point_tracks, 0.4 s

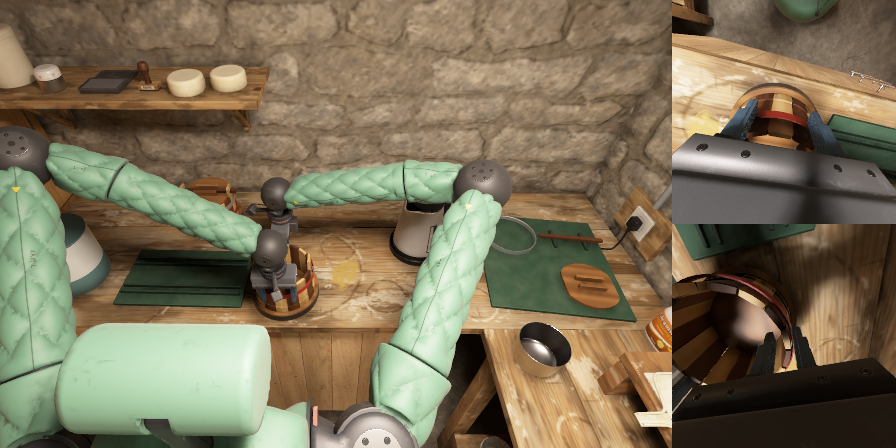R -156 67 1129, -1 70 71, 0 -71 70, 24. L -156 199 1018, 0 69 72, -100 0 0, 71. Base. Camera 1873, 0 -71 -70
0: (279.8, 216.9, 1.044)
1: (282.9, 250.7, 1.114)
2: (284.4, 239.7, 1.145)
10: (272.5, 269.7, 0.931)
11: (261.3, 296.0, 1.018)
12: (294.5, 296.0, 1.018)
base: (0.000, 0.000, 0.000)

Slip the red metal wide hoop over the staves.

0: (280.0, 219.9, 1.050)
1: (283.1, 253.7, 1.119)
2: (284.5, 243.2, 1.149)
10: (273.4, 270.2, 0.940)
11: (262.4, 295.7, 1.028)
12: (295.2, 295.7, 1.027)
